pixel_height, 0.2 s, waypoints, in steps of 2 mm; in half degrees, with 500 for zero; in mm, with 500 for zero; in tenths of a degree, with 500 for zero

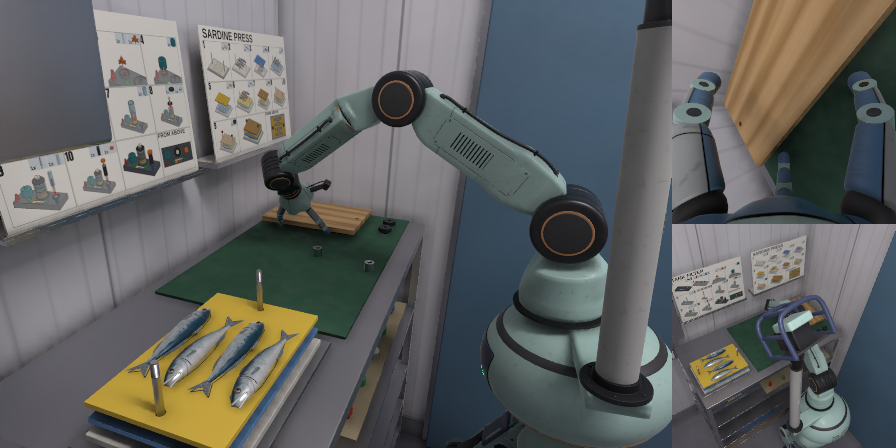R -69 415 1163, 24 67 70, -22 74 -63, 142, tips 0 -82 147, 71 41 147, -71 41 147. Base. Camera 1381, 1 36 93, 100 -4 0

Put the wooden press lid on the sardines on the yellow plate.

R307216476500500500500i500500500m500499500 B500500500
